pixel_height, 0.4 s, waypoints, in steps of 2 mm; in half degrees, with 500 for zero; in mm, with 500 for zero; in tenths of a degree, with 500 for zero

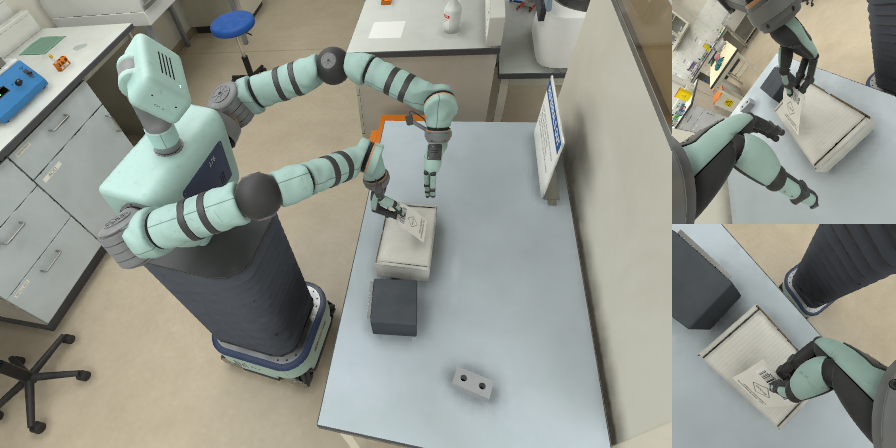R 40 815 651, 74 65 -18, -63 76 15, 0, tips 13 33 104, 17 41 105, 4 41 105. L 134 787 738, 7 99 14, 24 -15 96, 81, tips 13 8 104, 18 -87 105, 3 -87 105. Base. Camera 1762, -12 78 61, 99 16 0

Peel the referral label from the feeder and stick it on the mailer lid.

R399214472500500499500t501509497i499494497m499496498 L430179488498500500500t500500501i500500500m500500500 B500500500
